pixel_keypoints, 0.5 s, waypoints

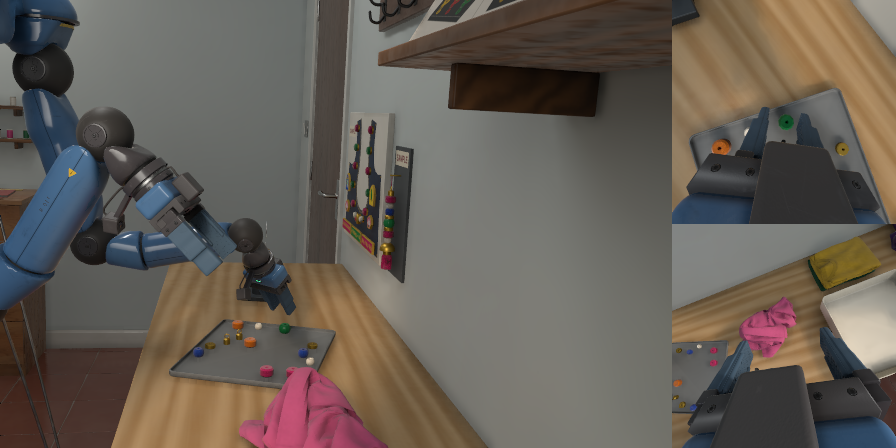R -166 43 908, 67 74 10, -3 16 -99, 94. L -128 192 1527, 30 75 59, 80 14 -59, 40. Camera 515, 5 -99 -16

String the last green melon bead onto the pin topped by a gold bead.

R322449500 L429569494457627495437619494
